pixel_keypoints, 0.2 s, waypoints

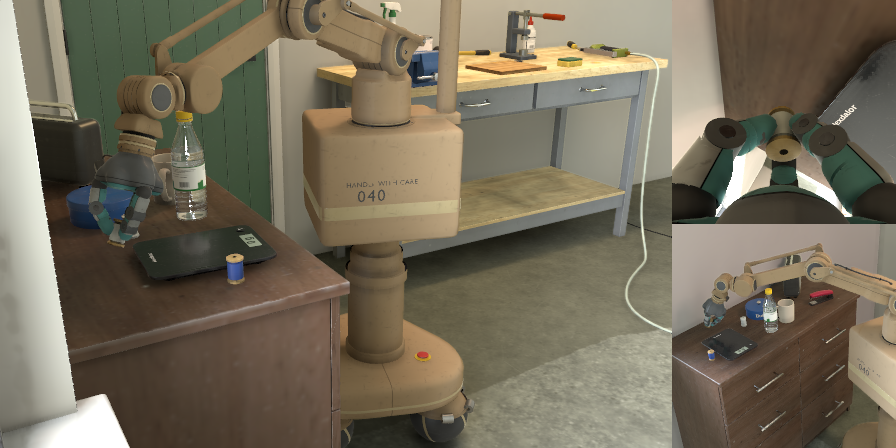R -352 4 1181, -18 98 -4, 93 18 31, 12, tips 0 -18 118, 14 8 121, -14 8 121. Camera 501, -1 -94 -35

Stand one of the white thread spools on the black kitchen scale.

R324377500311485517324486513t500504498i491495494m509495494
